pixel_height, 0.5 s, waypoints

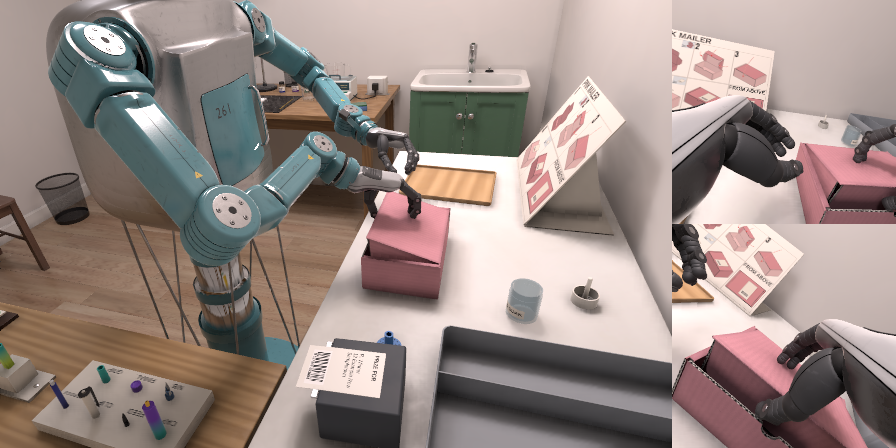R 101 451 802, 31 94 12, 95 -29 -15, 57, tips 16 9 125, 21 79 125, 4 83 125. L 131 413 954, 9 55 -83, -98 19 2, 17, tips 16 -31 124, 21 -63 125, 4 -63 125. Base. Camera 553, -3 50 86, 100 6 0

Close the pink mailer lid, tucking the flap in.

R394217091492502545488t500509499i500497500m500495500 L402166144507512493499t500500500i501500500m500501500 B500500500
